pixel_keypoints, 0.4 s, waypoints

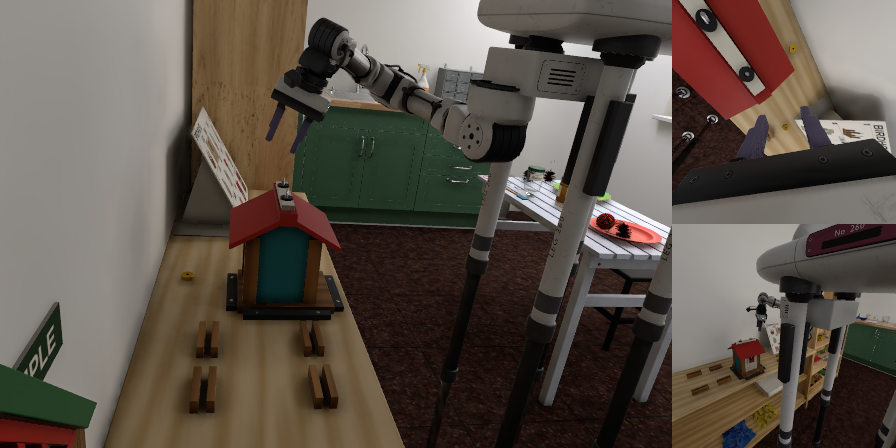R -112 -173 1067, -44 85 31, -89 -46 -1, 46. Base. Camera 528, 11 -93 -35

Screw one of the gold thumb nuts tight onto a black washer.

R463334578453411597428401564 B500500500
